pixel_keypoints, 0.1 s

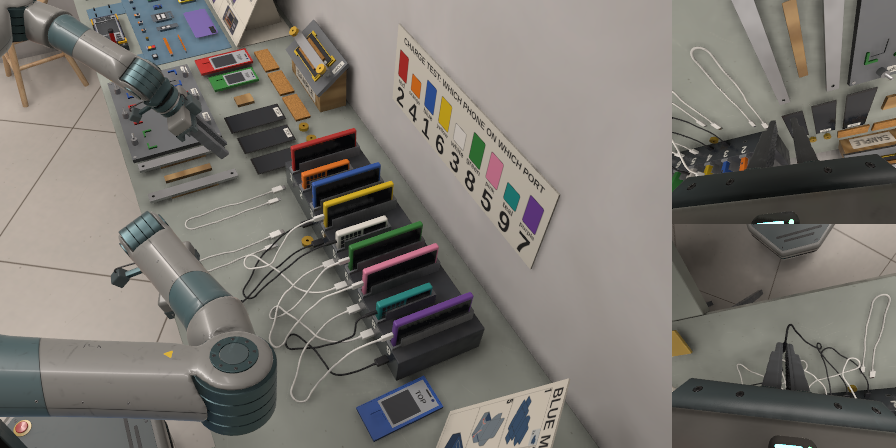R -236 183 1194, 26 62 74, -7 -75 66, 7. L -277 -183 1504, 51 47 72, -24 -73 64, 26. Base. Camera 1122, 0 -66 -75

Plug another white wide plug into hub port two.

R349590500376648502377635498 L376357489405389492409408493
